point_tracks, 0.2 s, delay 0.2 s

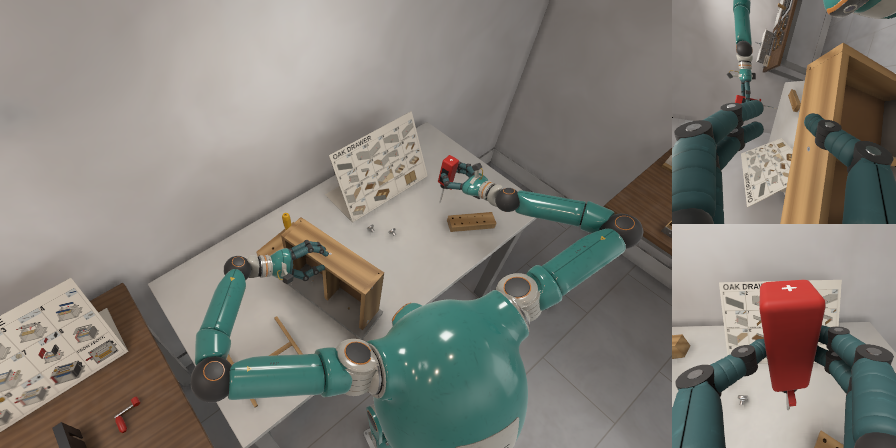R 381 -173 1455, -58 -43 69, 79 -52 34, 34, tips 0 -21 142, 12 30 148, -12 30 148. L -43 102 1222, 93 -8 37, -13 86 50, 39, tips 0 29 146, 12 -27 147, -12 -28 146. Base. Camera 1403, -2 -60 -80
0: (476.3, 185.0, 1.373)
1: (442.0, 175.8, 1.446)
2: (453.2, 168.1, 1.465)
3: (0.000, -0.021, 0.142)
4: (0.012, 0.030, 0.148)
5: (-0.012, 0.030, 0.148)
10: (278.7, 263.6, 1.178)
11: (318.7, 267.2, 1.237)
12: (321.0, 250.2, 1.208)
13: (0.000, 0.029, 0.146)
14: (0.012, -0.027, 0.147)
15: (-0.012, -0.028, 0.146)
base: (0.000, 0.000, 0.000)

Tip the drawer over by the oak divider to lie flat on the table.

0: (476.4, 184.9, 1.372)
1: (443.6, 174.6, 1.448)
2: (451.8, 169.0, 1.462)
3: (0.000, 0.018, 0.115)
4: (0.012, -0.010, 0.132)
5: (-0.012, -0.009, 0.132)
10: (276.0, 280.8, 1.193)
11: (316.7, 277.1, 1.248)
12: (312.2, 257.8, 1.238)
14: (0.012, -0.028, 0.147)
15: (-0.012, -0.028, 0.147)
